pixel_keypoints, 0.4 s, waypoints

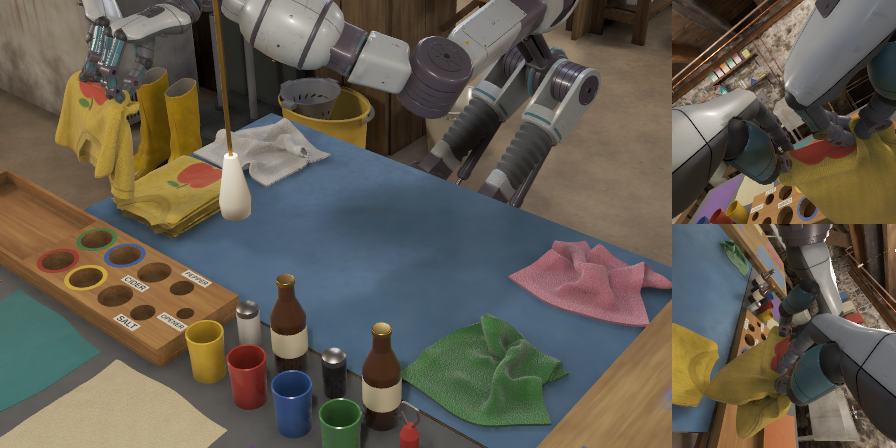R -442 -275 1740, -25 95 19, 52 30 -80, 0, tips 24 51 151, 30 71 155, 6 68 154. L -374 -231 1664, -28 94 19, 57 1 82, 1, tips 19 -47 152, 31 -68 154, 6 -70 154. Base. Camera 1805, -3 -83 -55

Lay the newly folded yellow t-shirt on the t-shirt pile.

R284222522278315531282319532t501521491i499482493m500493497 L318246524315343533307344536t506478491i498516493m500507496
